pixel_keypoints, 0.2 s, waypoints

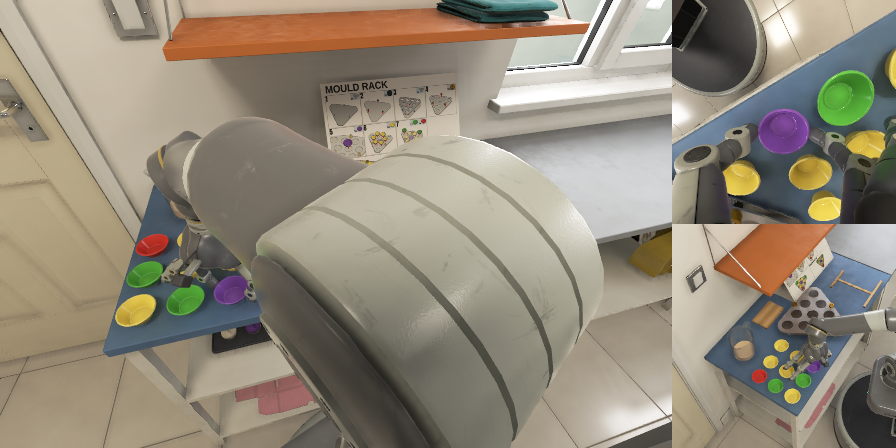R -212 126 615, -3 73 68, -95 -23 20, 68, tips 0 -46 176, 30 124 157, 0 44 178, -30 125 157. Base. Head -31 42. Camera 1300, 0 -74 -67

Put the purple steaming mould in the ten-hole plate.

R381531499410599502379584496t500502500i500499501m500496500r500497502 B500500500 E501500
